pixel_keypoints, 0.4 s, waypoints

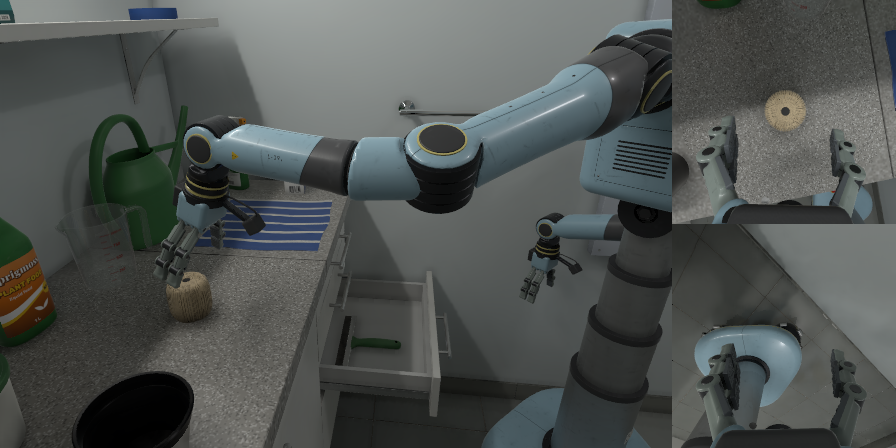R 628 214 1369, 3 90 43, 80 -27 53, 104. L -244 67 755, -30 80 52, 39 -39 83, 104. Camera 1360, -3 -90 -43

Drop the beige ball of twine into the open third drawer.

R707551500 L366527553378579546332634553
